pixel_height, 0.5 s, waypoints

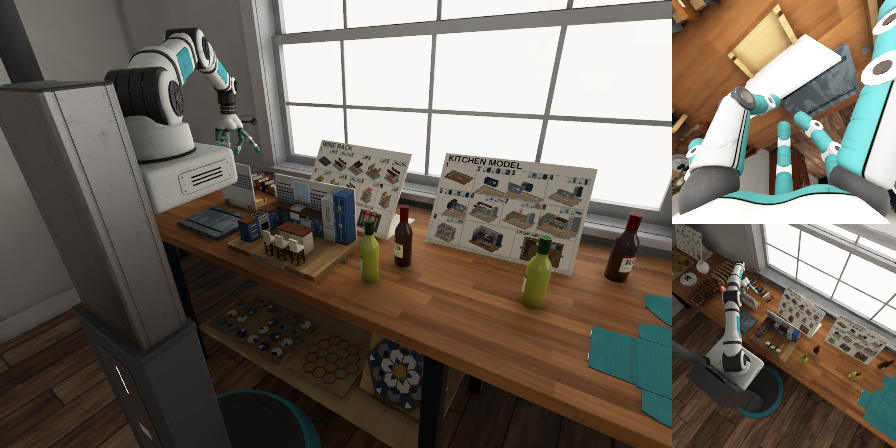R -442 372 1439, -6 99 -11, -58 -12 -81, 27, tips 0 -22 146, 112 -36 129, 13 17 147, -12 17 147, -113 -37 129. Base. Camera 614, -3 45 89, 100 6 0

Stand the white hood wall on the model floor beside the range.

R229151242500500500499t500500500i500500500m500500500r500499500l500500500 B500500500
